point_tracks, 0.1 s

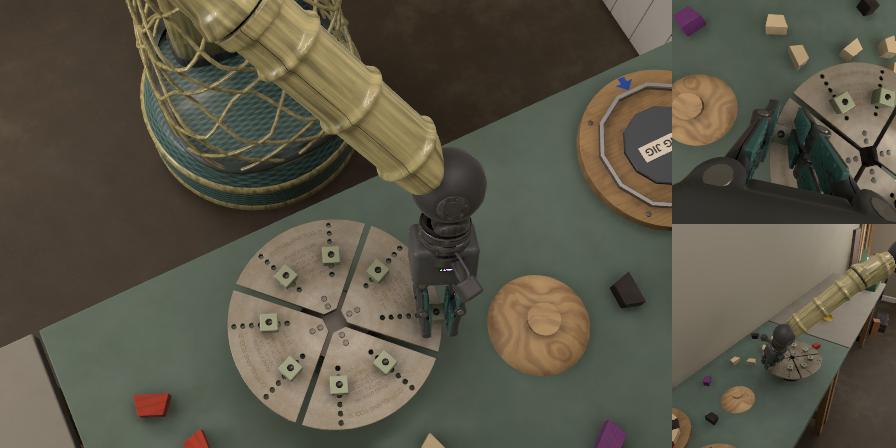R 136 120 1178, 3 72 70, -100 6 -2, 22. Camera 1290, 0 -32 -95
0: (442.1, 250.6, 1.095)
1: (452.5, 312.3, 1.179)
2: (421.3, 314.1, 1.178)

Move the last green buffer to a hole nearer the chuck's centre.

0: (443.1, 248.3, 1.084)
1: (445.3, 311.2, 1.168)
2: (430.2, 312.0, 1.168)
